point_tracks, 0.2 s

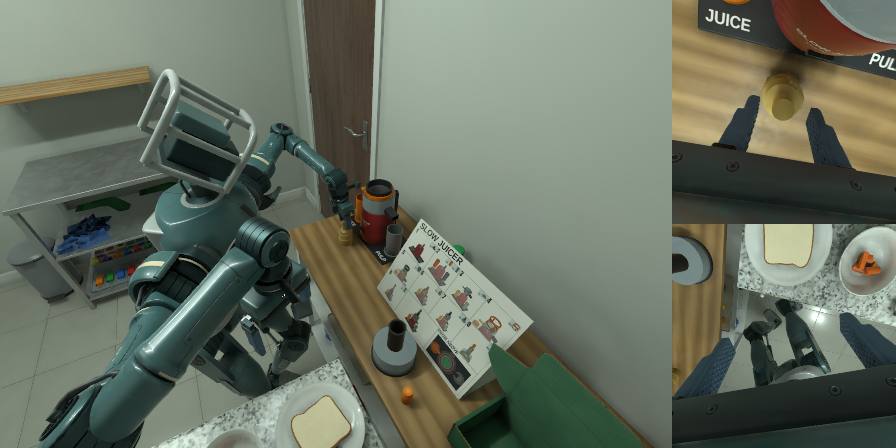R -97 185 613, 4 76 64, -61 53 -59, 110. L 36 -8 1291, 17 71 69, 45 57 -69, 50. Base. Camera 939, -4 -76 -65
0: (272.2, 280.6, 0.536)
1: (305.8, 299.5, 0.652)
2: (256.6, 349.4, 0.575)
10: (339.5, 197.5, 1.208)
11: (348.6, 225.9, 1.267)
12: (340.2, 215.9, 1.315)
base: (0.000, 0.000, 0.000)

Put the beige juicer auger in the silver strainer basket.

0: (272.1, 280.7, 0.536)
1: (305.7, 299.6, 0.652)
2: (256.4, 349.5, 0.575)
10: (339.8, 200.3, 1.217)
11: (348.9, 228.4, 1.275)
12: (340.5, 218.3, 1.323)
